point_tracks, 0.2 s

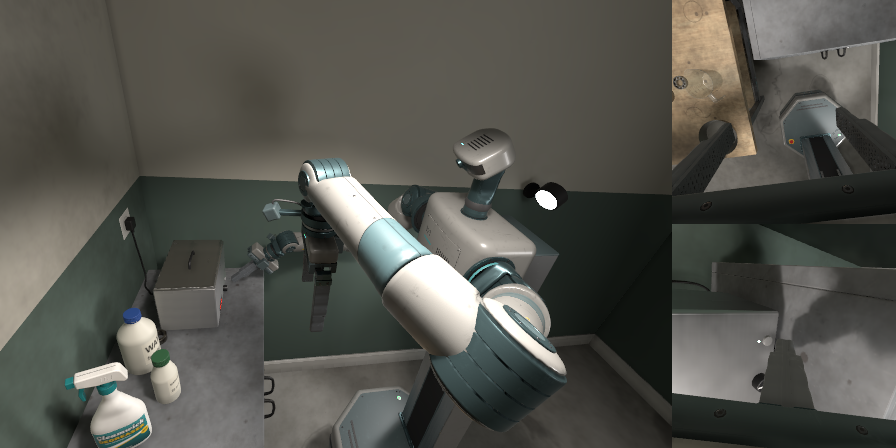R -396 212 1286, -82 56 16, 55 65 53, 0. L -49 151 662, -12 86 50, -19 -52 83, 128. Camera 906, 12 -86 -50
0: (258.0, 260.4, 1.267)
1: (232.4, 275.4, 1.281)
2: (236.1, 278.3, 1.291)
10: (316.2, 249.3, 0.602)
11: (306.6, 273.9, 0.724)
12: (316.1, 326.1, 0.600)

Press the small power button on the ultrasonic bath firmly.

0: (260.3, 260.1, 1.268)
1: (234.7, 275.1, 1.282)
2: (238.3, 278.0, 1.293)
10: (317.2, 248.9, 0.602)
11: (307.4, 273.6, 0.724)
12: (316.9, 325.7, 0.601)
